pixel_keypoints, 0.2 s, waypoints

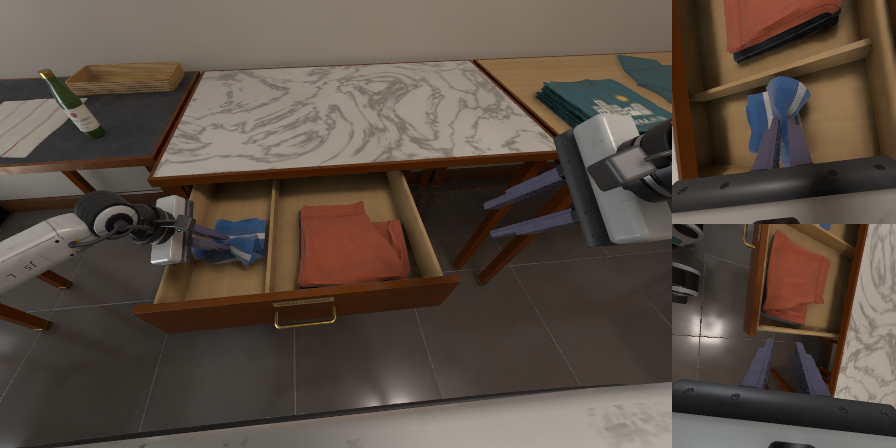R 255 -9 402, -21 25 95, -9 -97 23, 34. L -281 47 637, 27 24 93, 10 96 -27, 12. Base. Head -5 52. Camera 636, 0 -62 -79

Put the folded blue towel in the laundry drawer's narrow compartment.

R746446500665515500657465501 L348540509387558508388543505 B501500500 E500500
